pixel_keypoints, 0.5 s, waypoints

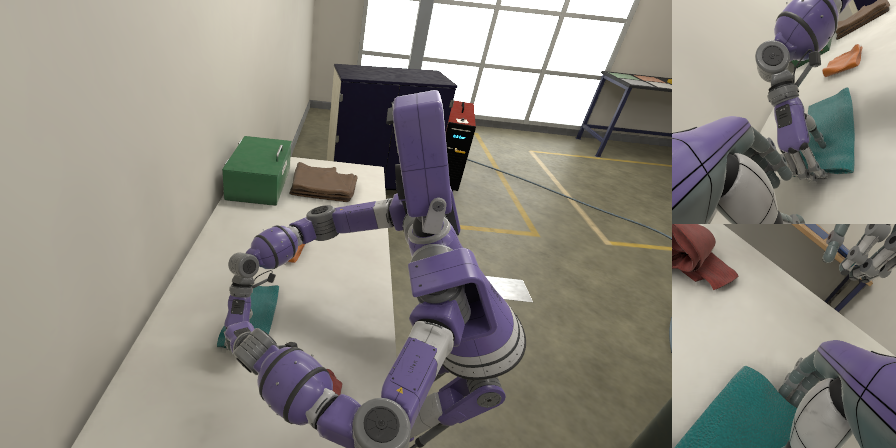R -271 336 1234, -9 80 59, -6 59 -81, 56, tips 15 10 124, 21 82 125, 4 80 125, -12 80 122. L -225 319 1044, -18 71 68, 43 68 -60, 36, tips 15 -21 124, 21 -73 126, 4 -73 125, -13 -73 122. Base. Camera 991, 9 -83 -54

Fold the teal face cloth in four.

R406626507410655502405680514t500509500i500492500m500490500r500489500 L411651500t500500500i499500500m500499500r500500500 B500500500
